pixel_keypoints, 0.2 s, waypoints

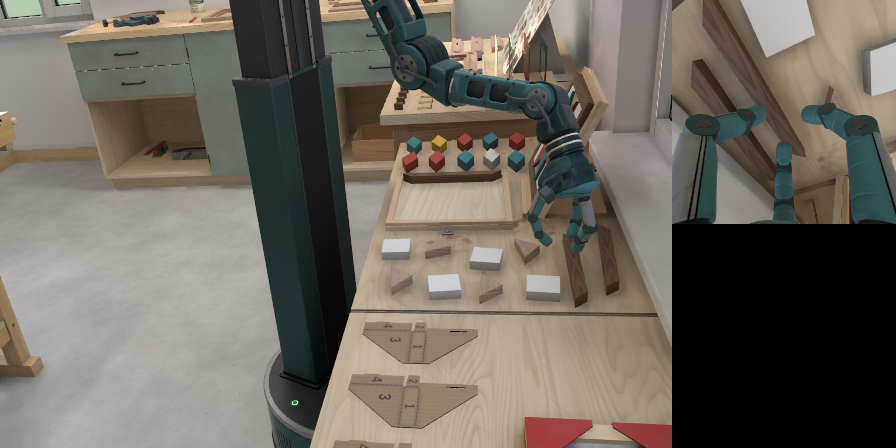R 407 24 1184, 10 89 44, -36 -38 85, 44, tips 0 -30 152, 26 15 152, -26 15 152. Base. Camera 635, -11 -90 -43

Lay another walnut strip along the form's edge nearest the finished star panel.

R742439482750544484728522481t500499500i500500500m500500500 B500500500
